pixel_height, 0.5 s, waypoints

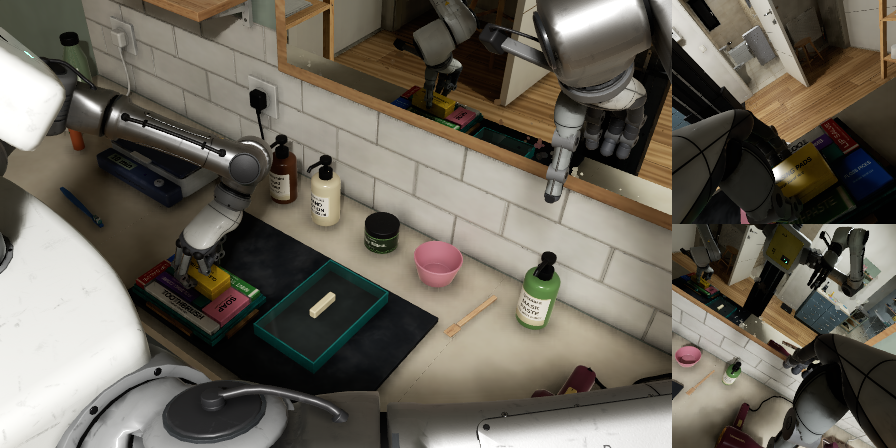R 270 443 627, 0 100 0, 68 0 73, 104, tips 9 -10 133, 25 112 135, 7 113 135, -11 113 131. L -237 882 906, -8 100 5, 63 1 77, 44, tips 13 -18 134, 25 -79 135, 7 -78 135, -11 -46 60. Base. Camera 963, 1 65 76, 100 -1 0

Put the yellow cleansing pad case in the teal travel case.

R574163520 L199274065494500492486t501485497i499506499m500507498r500500500 B500500500
